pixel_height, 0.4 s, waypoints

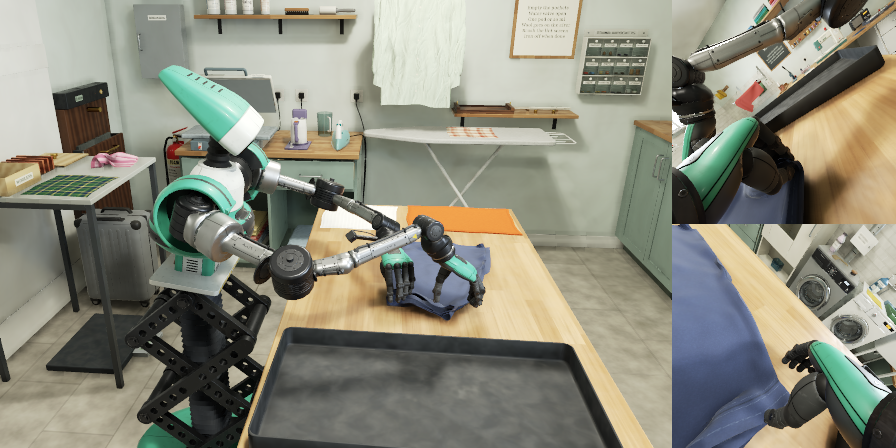R 295 683 1233, -9 100 3, 99 9 13, 74, tips 15 2 124, 21 92 125, 4 91 125, -12 92 122, -28 94 108. L 145 696 1262, 6 88 -46, -9 47 88, 3, tips 12 -30 124, 21 -47 125, 2 -48 126, -12 -47 121, -28 -49 109. Base. Camera 879, 0 37 93, 100 0 0

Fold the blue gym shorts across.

R452308166500502500501t500500500i500500500m500500500r500500500l500500500 L392296184500500500497t506467486i498517491m503509495r500500500l500500500
